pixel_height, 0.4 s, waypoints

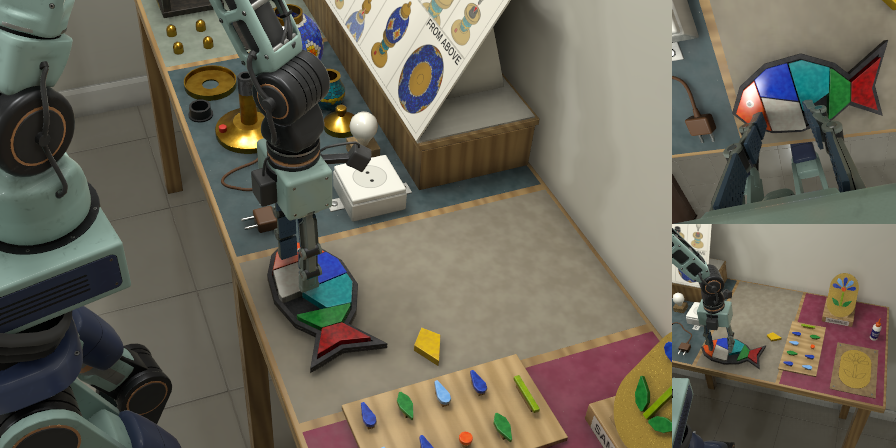R -50 905 877, 0 100 0, 44 0 -90, 55. Camera 959, 0 69 72, 100 0 0

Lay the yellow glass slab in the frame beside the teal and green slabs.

R324264066500528499495
